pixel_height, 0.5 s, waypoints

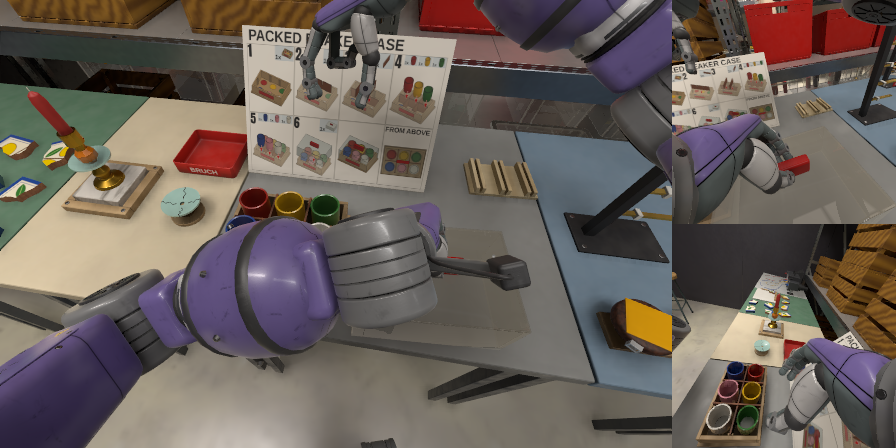R 2 220 387, -9 95 -30, -89 6 45, 57, tips 15 11 124, 24 82 125, 7 83 126, -10 40 66. L 137 350 190, 43 90 -4, -10 0 -100, 11, tips 15 -35 124, 24 -61 125, 6 -61 125, -10 -40 59. Base. Head -10 54. Camera 498, 0 81 59, 100 0 0

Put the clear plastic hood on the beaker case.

R336093278500500500501t500500500i500500500m500500500r500500500 L384202225500502500489t502482493i499508497m500508497r500499498
